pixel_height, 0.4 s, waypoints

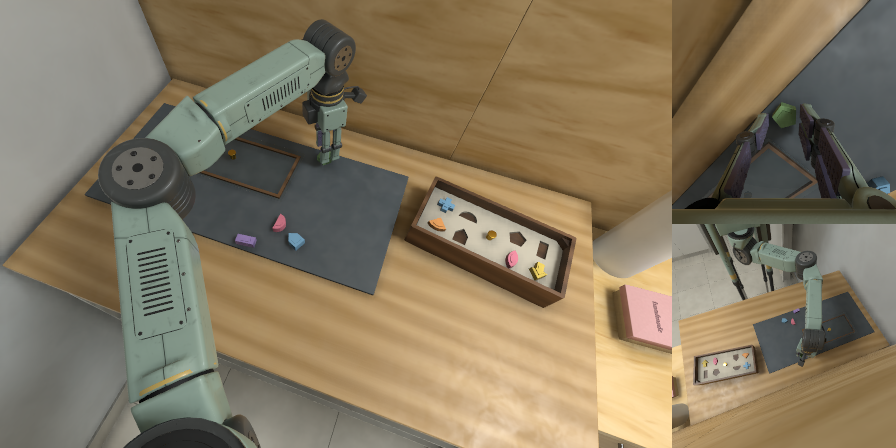R 8 609 550, 0 100 1, 42 1 -91, 39. Base. Camera 660, 5 87 49, 100 -5 0

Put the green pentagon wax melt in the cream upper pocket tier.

R324150037 B500500500
